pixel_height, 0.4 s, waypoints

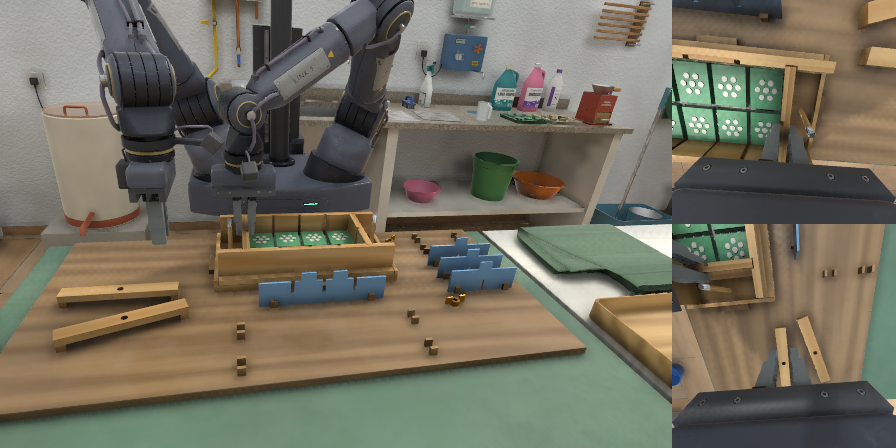R -248 311 572, 0 100 0, 22 0 -98, 17. L -148 368 718, 0 100 0, -98 0 -22, 11. Base. Camera 452, 3 43 90, 100 -7 0

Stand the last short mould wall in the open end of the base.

R159231141 L244227083500500500515 B500500500
